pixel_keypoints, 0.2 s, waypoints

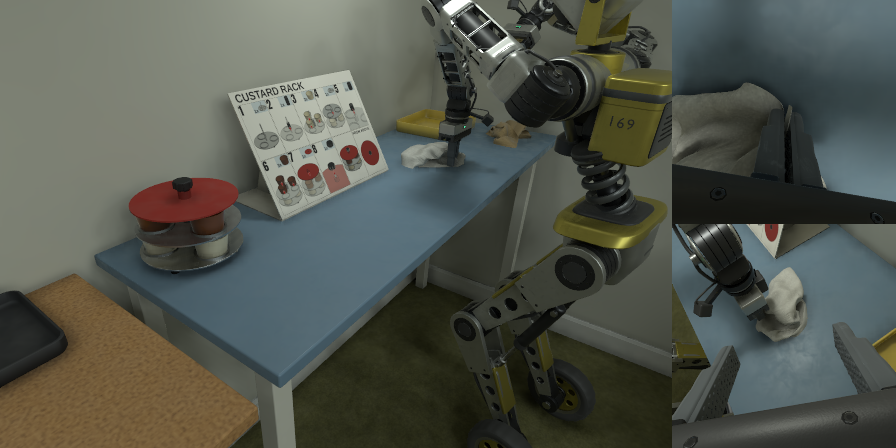R 481 -491 1334, -68 74 -1, -46 -41 79, 79. L 339 -183 1309, 1 88 47, -64 36 -68, 2. Base. Camera 463, 0 -89 -46

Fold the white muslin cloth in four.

R686210500672257500647251500 L619339497611402495617398500 B500500500
